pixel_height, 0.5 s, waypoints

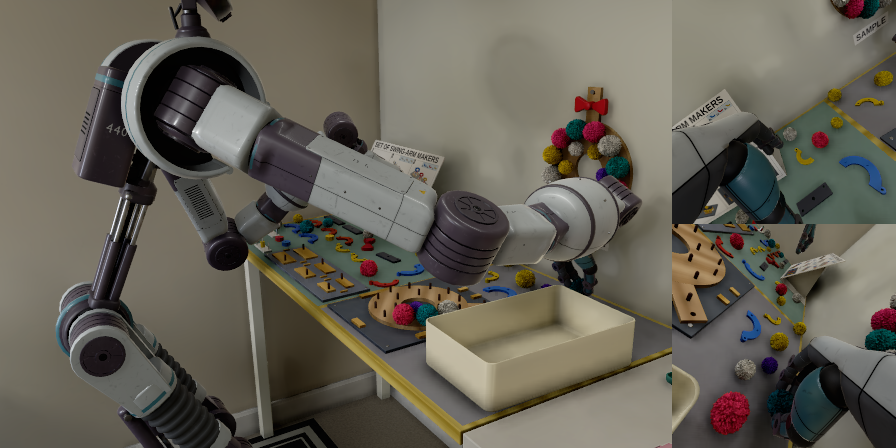R 522 568 1324, 24 97 8, -33 0 94, 29, tips 21 34 152, 33 83 154, 8 83 154. L 112 469 1675, 0 100 1, -89 0 -45, 119, tips 21 14 152, 30 -130 154, 6 -130 154. Base. Camera 620, -1 29 96, 100 5 0

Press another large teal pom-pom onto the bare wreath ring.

R539266094500500499483t502519495i499490497m500489496 L384206152499500500500 B500500500
